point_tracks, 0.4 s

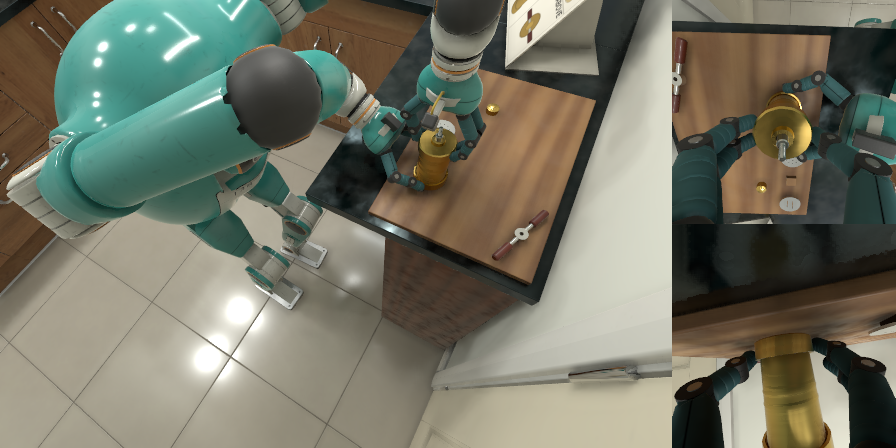R 174 -103 651, 76 61 21, 57 -79 21, 65, tips 0 -37 145, 12 37 149, -12 52 147. L 170 -139 576, 12 45 89, -85 -42 32, 55, tips 0 36 145, 12 -36 146, -12 -36 146. Base. Camera 1407, -11 -44 -89
0: (380.1, 126.3, 0.626)
1: (415.0, 185.7, 0.643)
2: (438.0, 151.9, 0.660)
3: (0.000, -0.037, 0.145)
4: (0.012, 0.037, 0.149)
5: (-0.012, 0.052, 0.147)
10: (449.1, 82.6, 0.469)
11: (415.7, 132.9, 0.588)
12: (457.7, 148.3, 0.564)
13: (0.000, 0.036, 0.145)
14: (0.012, -0.036, 0.146)
15: (-0.012, -0.036, 0.146)
base: (0.000, 0.000, 0.000)

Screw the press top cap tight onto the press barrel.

0: (380.2, 126.4, 0.626)
1: (417.2, 182.6, 0.644)
2: (436.0, 154.9, 0.659)
3: (0.000, -0.027, 0.143)
4: (0.012, 0.020, 0.146)
10: (449.2, 85.0, 0.473)
11: (425.7, 131.0, 0.593)
12: (448.5, 153.6, 0.566)
13: (0.000, 0.005, 0.135)
14: (0.012, -0.012, 0.141)
15: (-0.012, -0.011, 0.141)
